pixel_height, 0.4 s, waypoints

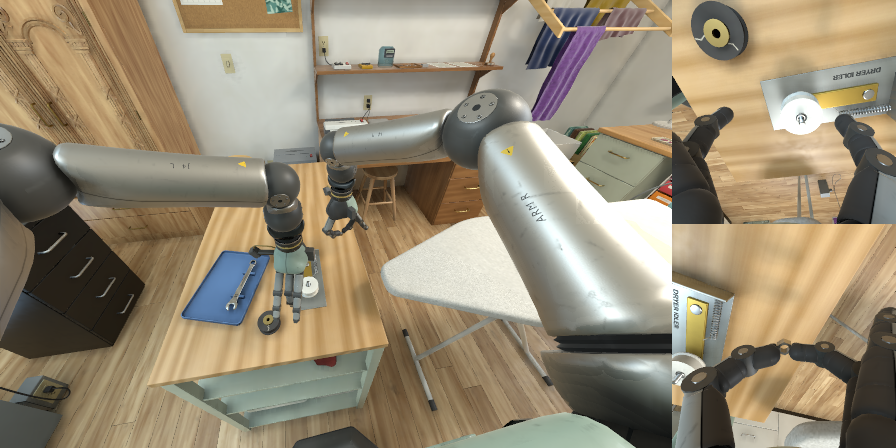R 16 512 527, 0 100 0, 82 0 58, 7, tips 0 -13 129, 23 88 141, 0 12 131, -23 86 142. L -102 516 348, 0 100 -1, 10 1 100, 99, tips 0 60 146, 23 -102 129, 0 -57 147, -23 -102 129. Base. Head -11 42. Camera 606, 0 67 75, 100 0 0

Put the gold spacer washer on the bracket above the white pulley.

R340233094501500499493t500503498i500502498m500496497r500506496 L282291091500501500473t500489499i500500500m500518493r500500500 B500500500
